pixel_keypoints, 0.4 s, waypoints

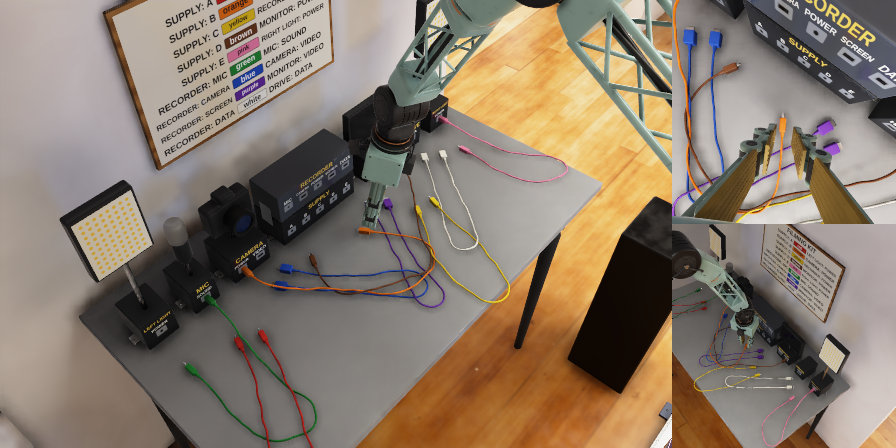R 86 -24 1507, -13 64 76, 26 -72 64, 28. Base. Camera 1168, -4 -67 -74

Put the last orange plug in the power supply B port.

R540450520530511518533490519 B500500500
